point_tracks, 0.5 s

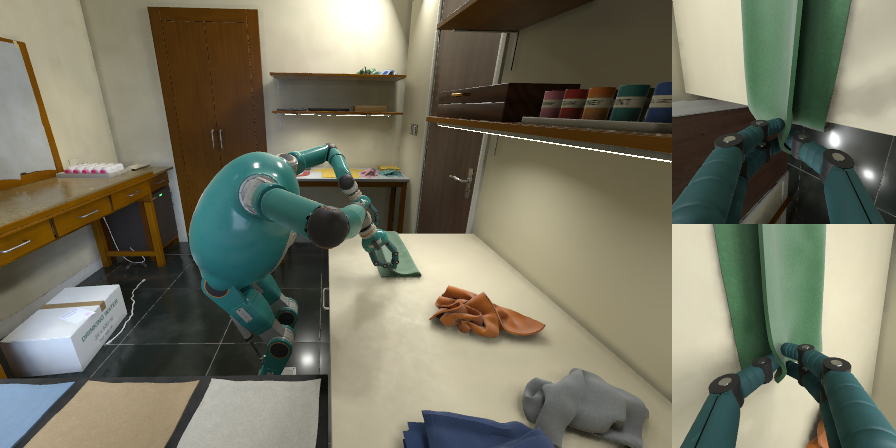R 191 137 1052, 56 73 39, 82 -54 -18, 0, tips 0 -10 147, 12 5 147, -12 5 148. L 179 -3 1423, 56 79 23, -82 54 18, 0, tips 0 6 147, 12 -7 148, -12 -4 147. Base. Camera 1347, 1 -93 -36
0: (372.4, 238.0, 1.005)
1: (387.7, 264.2, 1.054)
2: (392.6, 261.2, 1.050)
3: (0.000, -0.010, 0.147)
4: (0.012, 0.005, 0.147)
5: (-0.012, 0.005, 0.148)
10: (359.2, 201.7, 1.395)
11: (371.4, 223.5, 1.425)
12: (375.0, 221.3, 1.421)
13: (0.000, 0.006, 0.147)
14: (0.012, -0.007, 0.148)
15: (-0.012, -0.004, 0.147)
base: (0.000, 0.000, 0.000)

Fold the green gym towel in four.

0: (366.5, 243.1, 1.011)
1: (383.1, 268.3, 1.059)
2: (387.9, 265.2, 1.056)
3: (0.000, 0.022, 0.126)
4: (0.012, -0.019, 0.134)
5: (-0.012, -0.020, 0.133)
10: (354.9, 205.4, 1.401)
11: (368.0, 226.7, 1.430)
12: (371.5, 224.3, 1.426)
13: (0.000, -0.010, 0.138)
14: (0.012, 0.007, 0.141)
15: (-0.012, 0.008, 0.141)
